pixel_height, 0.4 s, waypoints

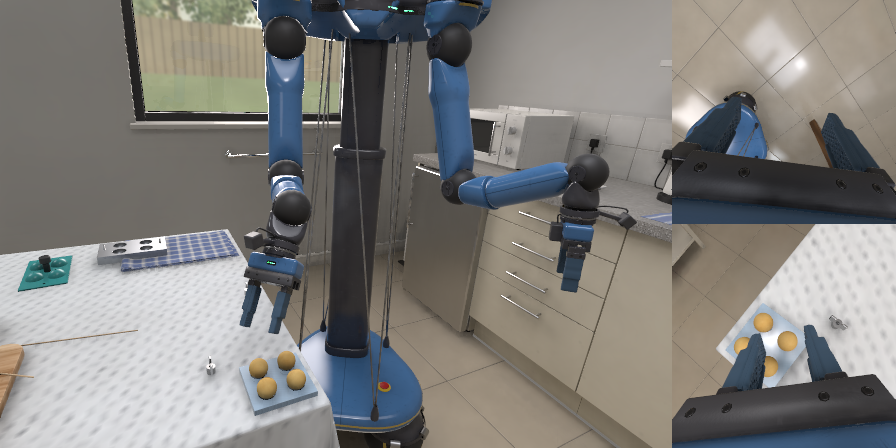R -117 415 599, -19 80 -57, -95 -1 30, 46. L 514 369 748, 3 100 -8, -42 -6 -91, 94. Base. Camera 526, 2 34 94, 100 -5 0

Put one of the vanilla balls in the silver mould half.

R249326105492504502500 L566276156 B500500500
